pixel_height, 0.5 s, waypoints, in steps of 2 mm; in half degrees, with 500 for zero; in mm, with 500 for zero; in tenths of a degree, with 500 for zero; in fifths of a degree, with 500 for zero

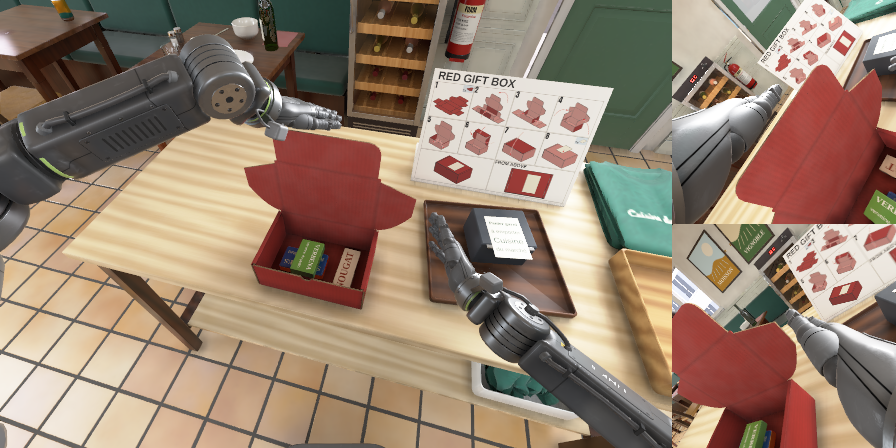R 137 462 332, -89 15 43, 44 8 89, 25, tips 47 87 63, 23 121 81, 4 129 86, -15 122 82, -33 100 76. L -53 336 444, 7 99 9, -64 12 -76, 25, tips 47 -87 62, 22 -120 82, 3 -129 86, -15 -122 82, -33 -100 76. Base. Head 0 50. Camera 1417, 0 77 64, 100 0 0

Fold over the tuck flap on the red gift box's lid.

R408242478496507511501t500500500i500501499m500499501r500500500l500504496 L306158529500500501499t501500500i500500500m500500500r500500500l499497496 B500500500
